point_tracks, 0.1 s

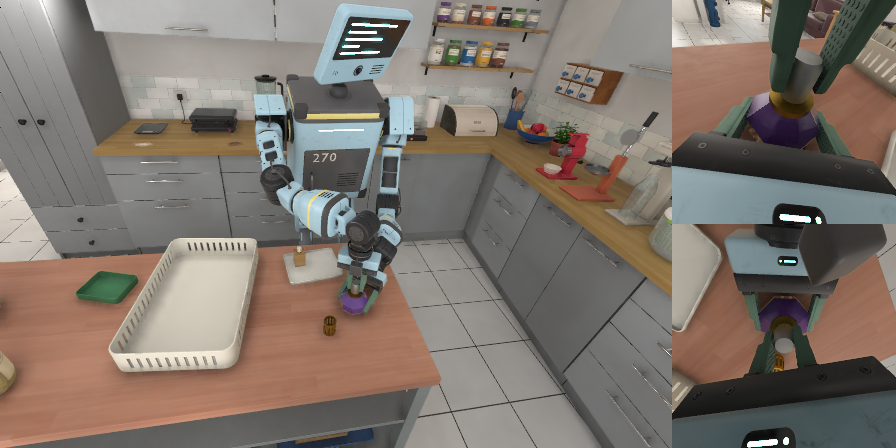R 58 180 897, -5 82 57, 96 20 -21, 25. L 52 237 929, -51 73 -45, -85 -34 41, 80. Base. Camera 744, 6 -82 -57
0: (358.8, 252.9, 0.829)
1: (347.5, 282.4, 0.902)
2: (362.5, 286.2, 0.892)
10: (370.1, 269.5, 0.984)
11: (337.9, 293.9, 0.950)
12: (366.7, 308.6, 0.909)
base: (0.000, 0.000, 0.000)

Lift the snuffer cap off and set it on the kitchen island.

0: (359.1, 252.4, 0.828)
1: (351.7, 284.3, 0.894)
2: (358.4, 283.6, 0.898)
10: (370.1, 269.3, 0.984)
11: (339.4, 294.4, 0.948)
12: (365.2, 307.6, 0.912)
